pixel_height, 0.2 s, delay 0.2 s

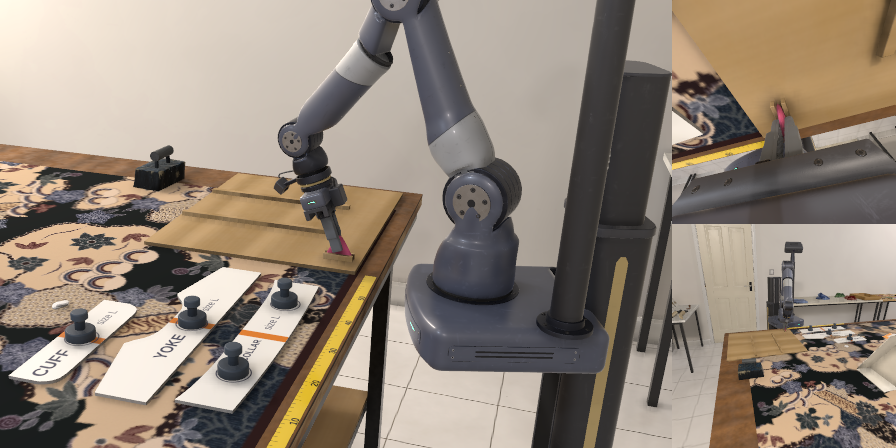R 27 575 1450, 35 93 -9, 25 0 97, 6. Base. Camera 614, 1 35 94, 100 -4 0

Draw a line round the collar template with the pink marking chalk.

R335237053501500501499 B500500500
